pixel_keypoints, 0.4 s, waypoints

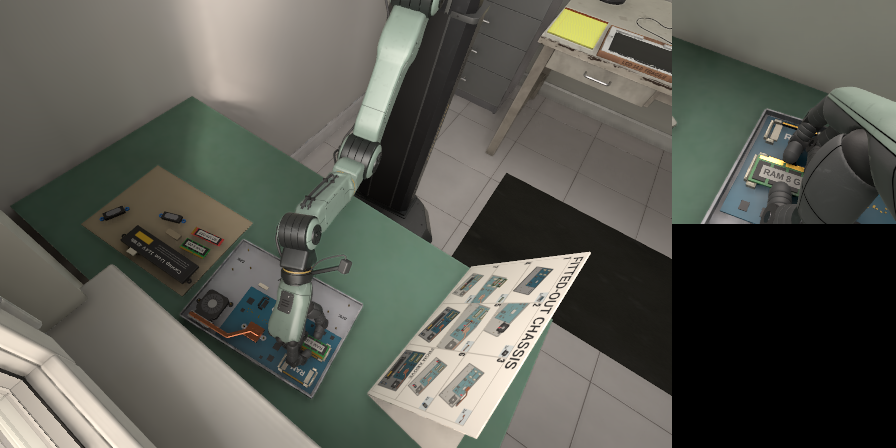R -50 264 818, 30 70 65, -51 69 -51, 13, tips 23 33 129, 24 78 131, 8 53 80, -13 50 71. Base. Camera 836, 7 -56 -82

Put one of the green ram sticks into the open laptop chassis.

R455636500481669502471692498t500499500i500501500m500499499r500500500 B500500500
